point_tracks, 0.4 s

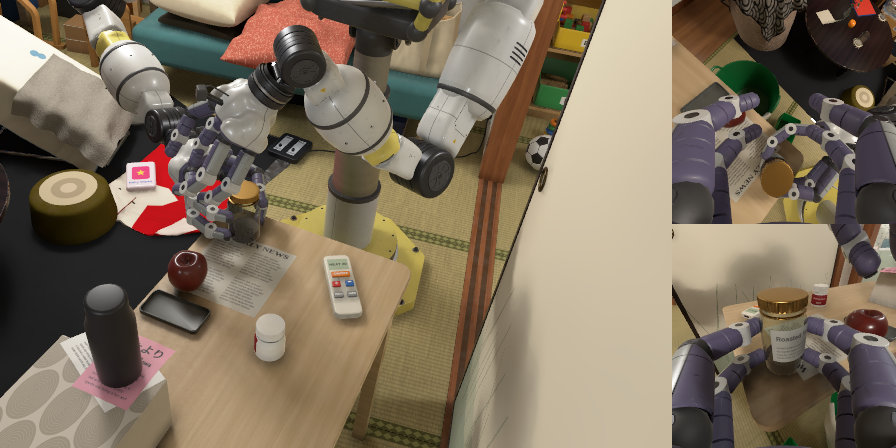R -209 -18 1426, 61 67 -43, -77 36 -53, 63, tips 30 -45 234, 29 43 234, -29 44 234, -29 -44 234. L -296 -106 1296, -69 58 44, -29 -77 57, 79, tips 30 52 234, 29 -52 234, -29 -52 234, -29 52 235. Camera 986, 9 -75 -65
0: (212.9, 180.6, 1.477)
1: (256.6, 208.7, 1.448)
2: (225.2, 221.8, 1.404)
3: (0.030, -0.045, 0.234)
4: (0.029, 0.043, 0.234)
5: (-0.029, 0.044, 0.234)
6: (-0.029, -0.044, 0.234)
10: (224.9, 133.0, 1.243)
11: (185.0, 153.5, 1.324)
12: (192.7, 189.0, 1.268)
13: (0.030, 0.052, 0.234)
14: (0.029, -0.052, 0.234)
15: (-0.029, -0.052, 0.234)
16: (-0.029, 0.052, 0.235)

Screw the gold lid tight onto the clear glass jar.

0: (212.7, 180.4, 1.477)
1: (253.7, 209.6, 1.444)
2: (228.0, 220.4, 1.408)
3: (0.030, -0.020, 0.226)
4: (0.029, 0.007, 0.222)
5: (-0.029, 0.007, 0.222)
6: (-0.029, -0.007, 0.221)
10: (229.5, 125.0, 1.247)
11: (202.2, 156.7, 1.341)
12: (222.2, 187.9, 1.291)
15: (-0.029, -0.052, 0.235)
